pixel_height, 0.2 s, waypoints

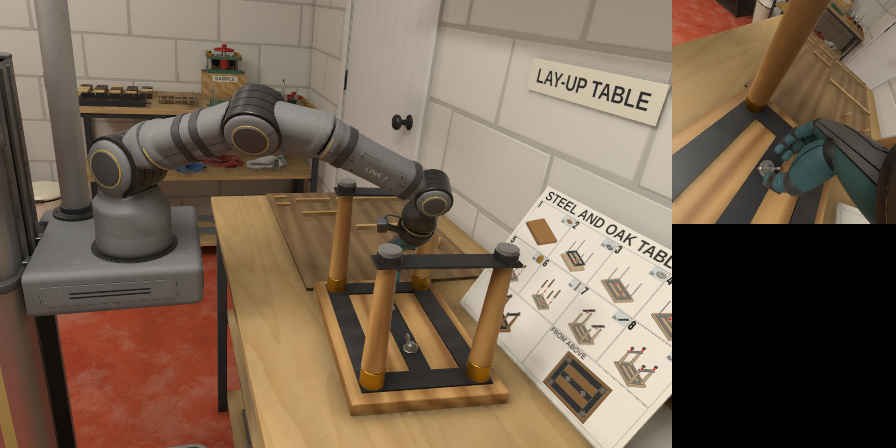R 147 490 851, -6 96 -29, -16 28 95, 27, tips 13 19 105, 20 59 106, 5 59 106. Base. Camera 571, 4 40 92, 100 -9 0

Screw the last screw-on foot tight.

R389283084500501500502t500498500i500503500m500502500 B500500500
